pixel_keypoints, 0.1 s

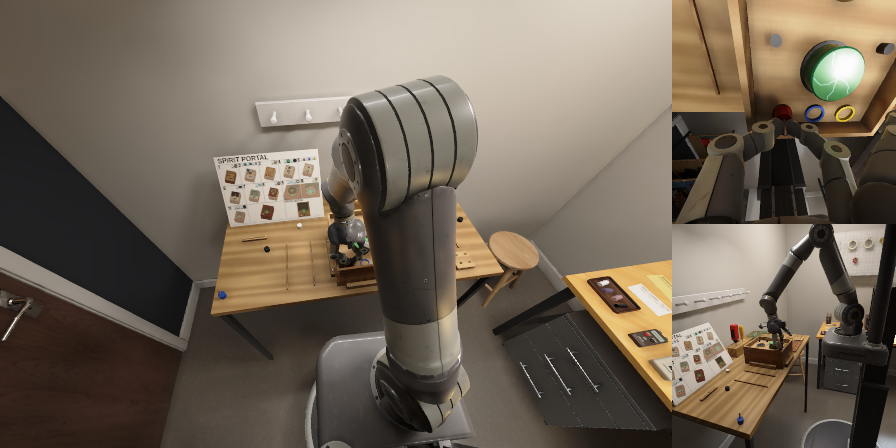R 48 119 792, 13 75 65, 98 -19 2, 0, tips 0 -12 174, 30 126 156, 0 9 177, -30 126 156. Base. Head -5 50. Camera 823, 0 -64 -77

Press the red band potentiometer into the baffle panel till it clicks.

R510513500510552500516550500t500499500i500501500m500500500r500500500 B500500500 E500500
